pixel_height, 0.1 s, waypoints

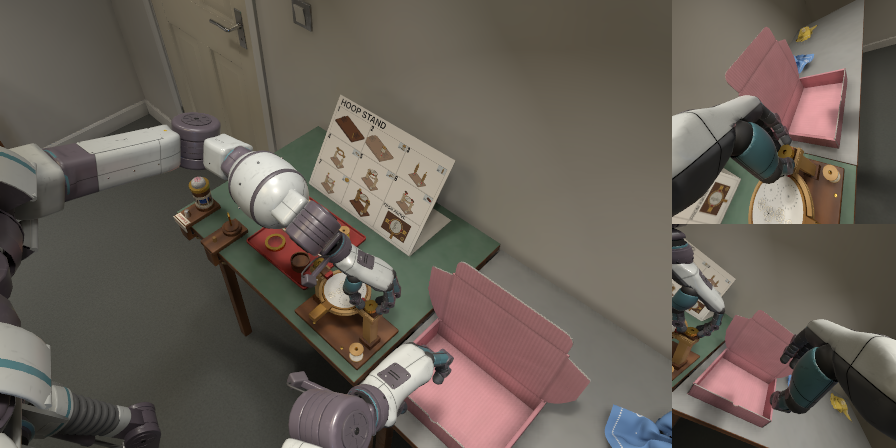R 111 840 370, 31 94 15, 70 -33 64, 56, tips 21 20 153, 30 96 155, 6 96 154. L 50 981 629, 1 100 1, -100 0 10, 22, tips 23 -37 152, 33 -80 154, 8 -78 154. Base. Camera 1164, -2 75 66, 100 3 0

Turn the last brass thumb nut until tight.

R414387324500500500499t500500500i500500500m500499500 L370302183498560501486t499488497i499506499m500505498 B500500500
